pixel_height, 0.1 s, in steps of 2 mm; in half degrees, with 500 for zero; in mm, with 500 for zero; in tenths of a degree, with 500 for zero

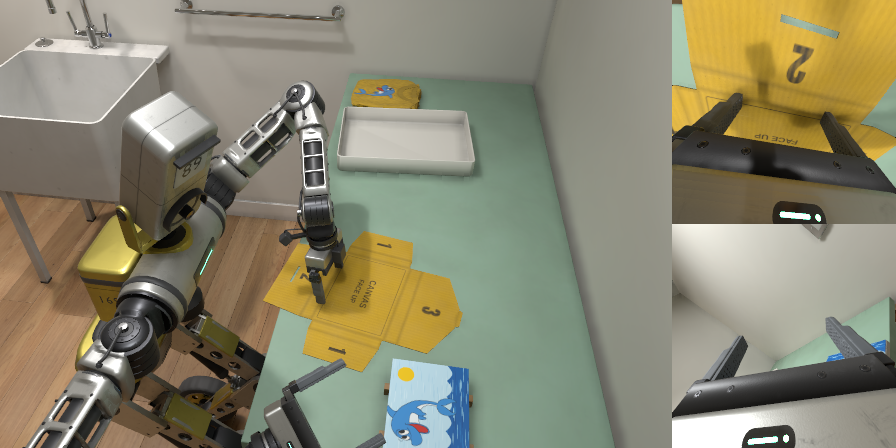R 24 716 424, 88 -23 42, 46 65 -60, 110. L -22 962 890, 11 99 -4, 35 0 94, 110. Base. Camera 1777, -1 66 75, 100 1 0

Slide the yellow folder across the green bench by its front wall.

R367399518525497520500 L328281404500500501501 B500500500
